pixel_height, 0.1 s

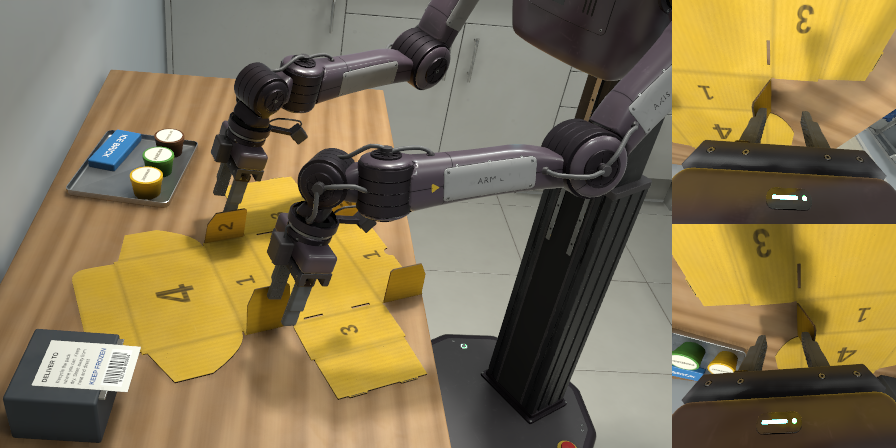R -119 713 1040, -25 97 -8, 39 3 -92, 50. L -6 713 787, -22 97 -13, 40 -3 -92, 49. Base. Camera 784, 6 58 81, 100 -10 0

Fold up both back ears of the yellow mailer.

R229212057500500500501 L276298058500500500501 B500500500
